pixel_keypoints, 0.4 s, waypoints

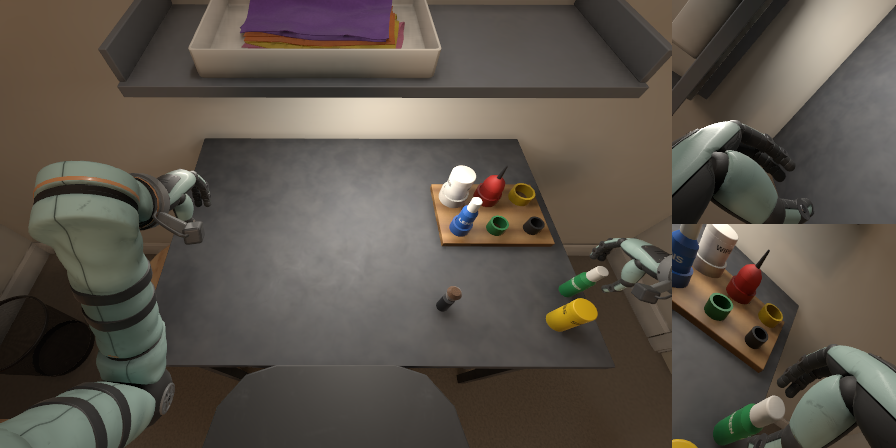R 482 85 556, -3 52 85, 18 -84 52, 50, tips 13 8 104, 18 71 105, 4 70 105. L -214 -18 487, 0 47 88, -1 88 -47, 29, tips 13 -19 104, 18 -60 105, 3 -60 105. Base. Head 0 52. Camera 625, 0 -53 -85

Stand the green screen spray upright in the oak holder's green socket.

R808537556756603551747556542t500503500i500498500m500497500 L327410500360504498368460503t500500500i500501500m500500500 B501501500
